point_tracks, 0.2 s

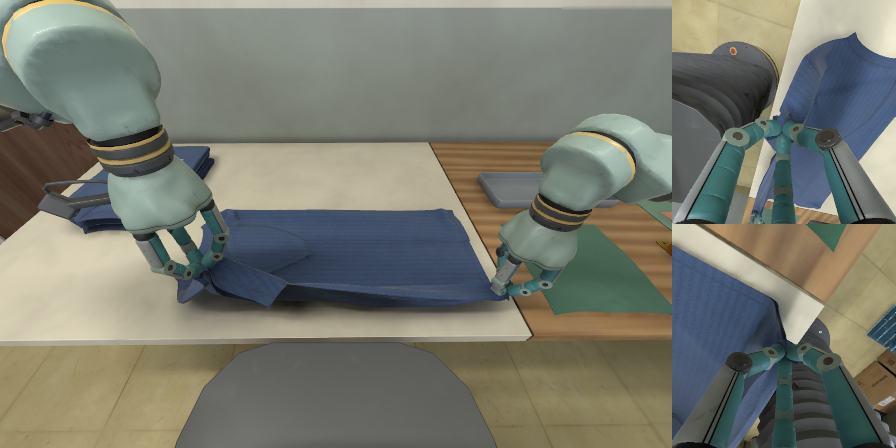R 295 106 449, 0 76 65, 0 65 -76, 3, tips 0 -7 147, 7 7 147, -9 6 147. L -187 49 351, 0 74 67, -73 -46 51, 2, tips 0 6 147, 9 -7 147, -8 -6 147. Base. Head 0 45. Camera 1285, 0 -71 -71
0: (540.3, 232.8, 0.371)
1: (501.4, 278.4, 0.457)
2: (508.0, 289.3, 0.440)
3: (0.000, -0.007, 0.147)
4: (0.007, 0.007, 0.147)
5: (-0.009, 0.006, 0.147)
10: (155.9, 185.6, 0.270)
11: (193.5, 255.1, 0.356)
12: (200.9, 263.7, 0.345)
13: (0.000, 0.006, 0.147)
14: (0.009, -0.007, 0.147)
15: (-0.008, -0.006, 0.147)
base: (0.000, 0.000, 0.000)
head: (0.000, 0.784)

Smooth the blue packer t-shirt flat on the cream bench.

0: (531.5, 230.9, 0.387)
1: (492.8, 271.3, 0.482)
2: (507.2, 294.4, 0.441)
3: (0.000, 0.020, 0.129)
4: (-0.023, -0.013, 0.120)
5: (0.022, -0.013, 0.120)
10: (171.1, 174.9, 0.294)
11: (197.9, 238.8, 0.387)
12: (214.4, 256.5, 0.361)
13: (0.000, -0.019, 0.129)
14: (-0.021, 0.012, 0.121)
15: (0.023, 0.013, 0.120)
head: (-0.003, 0.784)
